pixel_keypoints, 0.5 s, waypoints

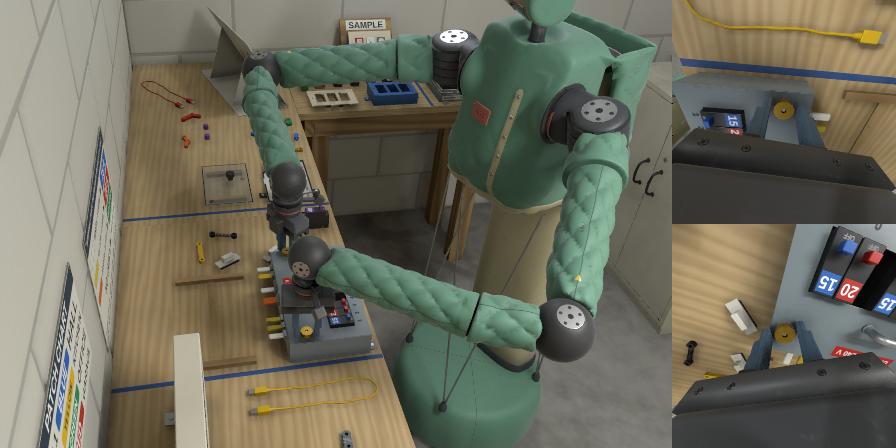R -123 65 1666, -5 80 60, 66 47 -58, 34. L -64 233 1448, -5 80 60, -100 0 -9, 34. Base. Camera 1137, 5 -80 -60

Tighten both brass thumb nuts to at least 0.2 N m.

R451480500443534493458539506 L471597500462662494478651505 B500500500
